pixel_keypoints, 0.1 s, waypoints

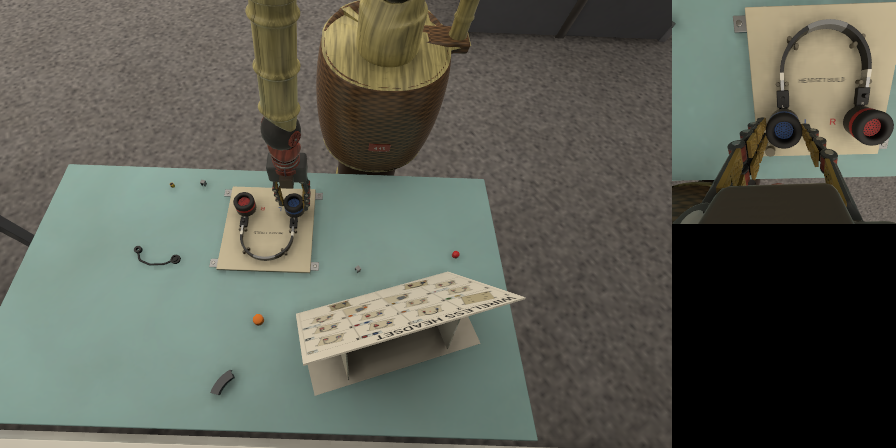R -118 -66 961, -2 46 89, -100 -2 -1, 55. Base. Camera 887, 2 -47 -88

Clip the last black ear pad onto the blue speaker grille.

R452429510469466509445466509 B500500500
